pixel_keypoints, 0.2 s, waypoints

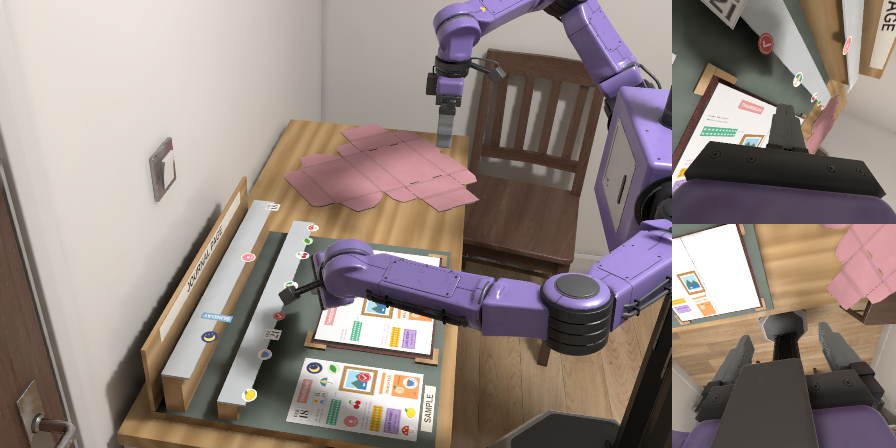R 221 -190 1450, -2 84 55, 18 -54 82, 94. L -31 115 1304, -25 22 94, -21 -96 17, 0. Base. Camera 919, 2 -84 -55

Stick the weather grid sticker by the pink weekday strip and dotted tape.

R614275500 L499584501497596504496616500
